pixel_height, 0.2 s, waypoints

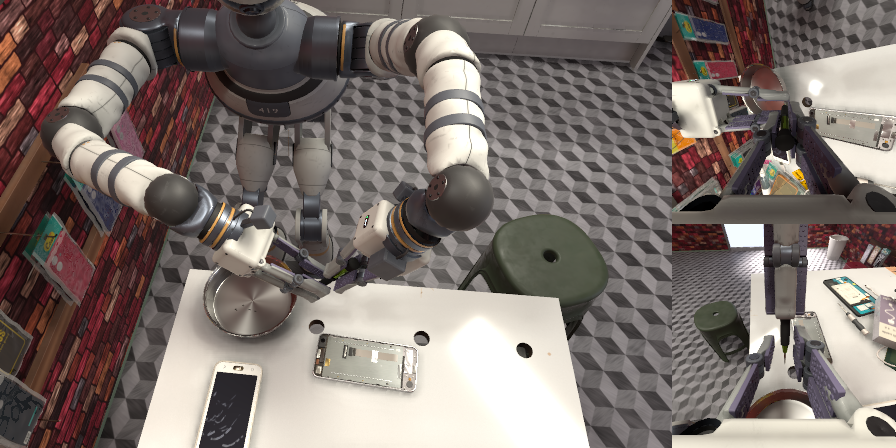R -18 634 357, 82 53 -21, -24 -2 -97, 24. L 17 595 348, -52 85 11, 82 53 -22, 11. Camera 745, 2 81 59, 100 -2 0

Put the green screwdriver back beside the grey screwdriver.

R314279111500500500476 L339271150500500500490
